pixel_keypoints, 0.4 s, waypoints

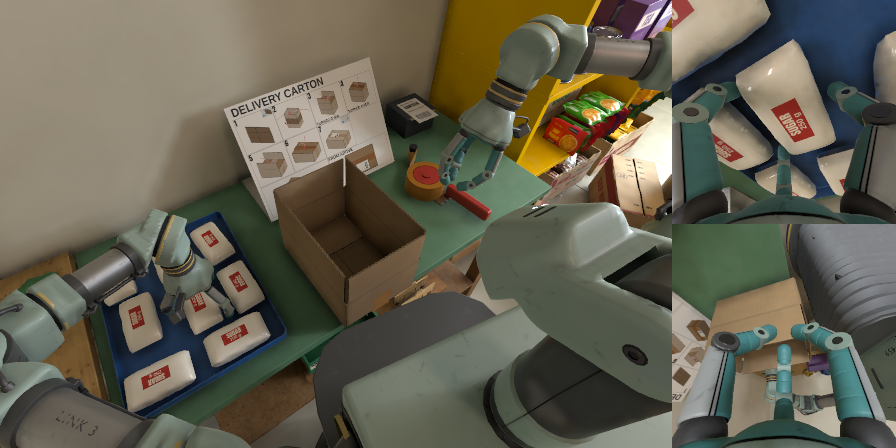R 223 -86 675, -33 76 56, -14 55 -83, 20, tips 0 -18 146, 16 9 147, -15 9 147. L -287 169 782, 3 63 78, -83 45 -34, 106, tips 0 61 147, 53 -31 147, -53 -31 146. Base. Camera 733, -2 -63 -78

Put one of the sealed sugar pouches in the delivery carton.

R652344499t500500500i500500500m500500500 L350573503344635505394594500t500493500i494504500m508505501 B500500500
